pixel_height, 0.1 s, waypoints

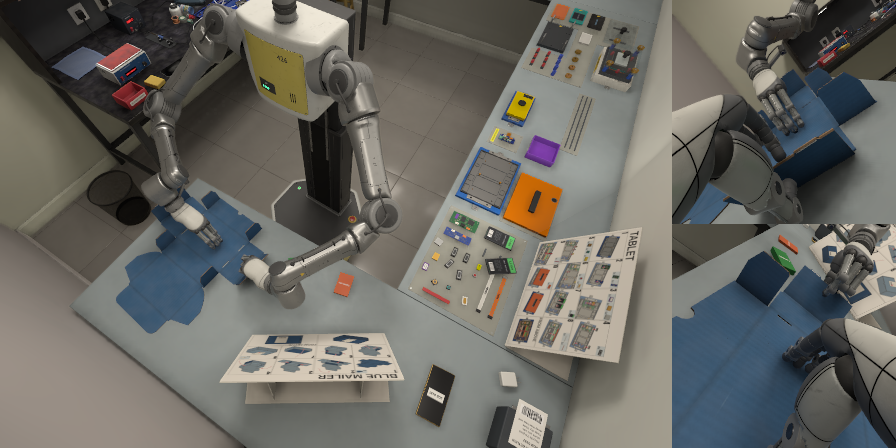R -475 1075 561, 2 100 -4, 80 -4 -59, 104, tips 9 -11 132, 25 111 135, 7 113 136, -11 113 131. L -281 1049 409, -39 88 27, 72 47 -50, 11, tips 17 -32 122, 18 -70 124, 7 -47 80, -11 -44 71. Base. Camera 1092, 0 87 49, 100 0 0

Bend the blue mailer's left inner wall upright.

R208234000504500500488t501505501i500502499m497500501r500500500 L252268041500500500489t502492500i502510500m500500500r500500500 B501500500
